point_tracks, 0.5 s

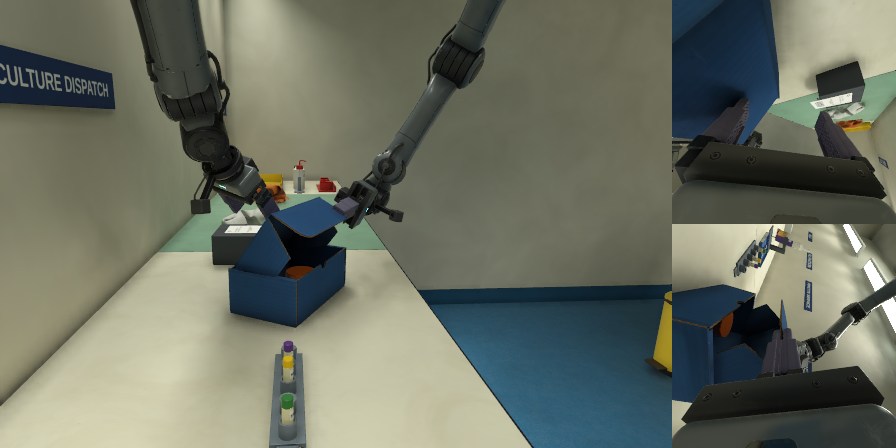R 7 -24 891, -39 20 -90, 44 -82 -38, 2. L -157 -23 862, 25 57 78, -82 -31 48, 93. Base. Camera 346, 2 -97 -23
0: (359.0, 201.4, 0.999)
1: (336.1, 215.3, 0.895)
2: (340.9, 206.4, 0.887)
10: (227.7, 170.5, 0.768)
11: (234.1, 203.0, 0.889)
12: (276.6, 220.2, 0.834)
base: (0.000, 0.000, 0.000)

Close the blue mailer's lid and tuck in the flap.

0: (355.2, 206.1, 1.002)
1: (331.2, 219.4, 0.899)
2: (337.6, 212.9, 0.890)
10: (230.8, 172.7, 0.768)
11: (236.6, 204.8, 0.889)
12: (279.7, 221.9, 0.834)
